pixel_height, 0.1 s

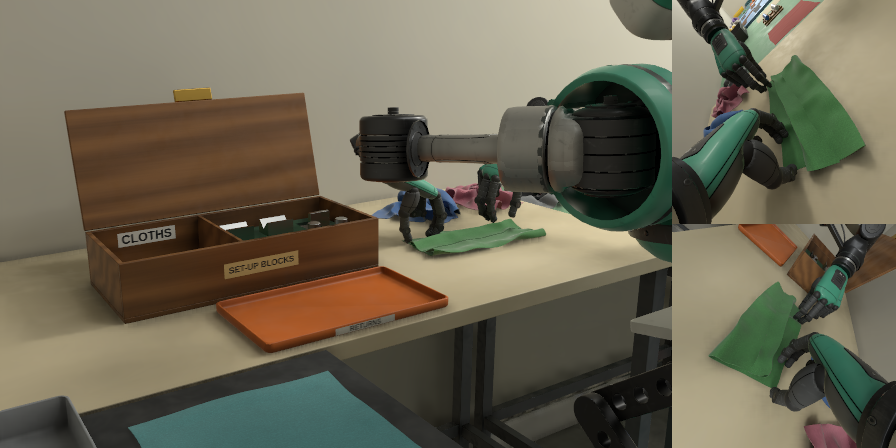R 337 405 1508, 0 100 0, -88 0 -47, 40, tips 15 19 124, 23 74 126, 6 75 126, -10 40 66, -21 39 59. L 159 420 1409, 0 100 1, -85 1 -53, 42, tips 13 -19 123, 22 -77 124, 6 -74 125, -10 -40 66, -22 -39 60. Base. Camera 434, 0 27 96, 100 1 0

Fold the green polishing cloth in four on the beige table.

R500212028500500500499t500501500i501500500m500500500r500500500l500500500 L420235011499500500481t503482496i502507501m500507498r500500498l501499498 B500500500
